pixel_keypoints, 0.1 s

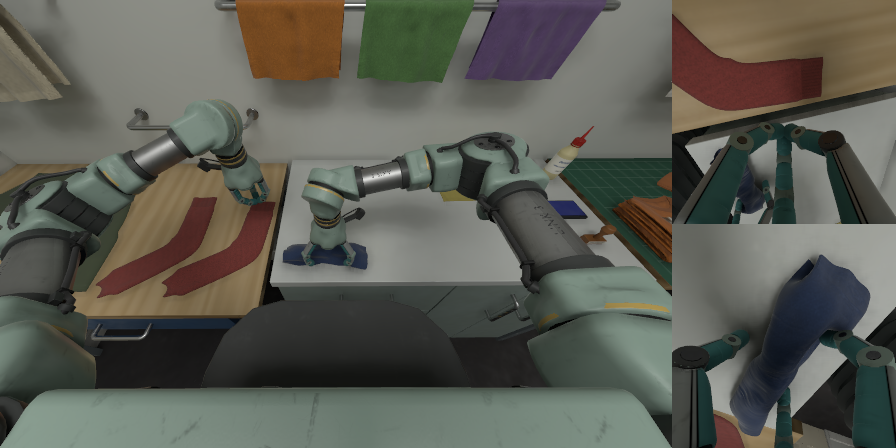R -18 80 618, 1 61 79, 0 79 -61, 91, tips 0 -52 147, 45 27 147, -48 27 147. L -221 -70 620, 1 48 88, -36 -82 45, 0, tips 0 8 146, 6 -3 147, -7 -4 147. Base. Head 0 52. Camera 973, 0 -62 -79

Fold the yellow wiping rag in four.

R491503500493519496492567505i500500500m503498500 L403416500t500496498i494503497m504502497 B500500500
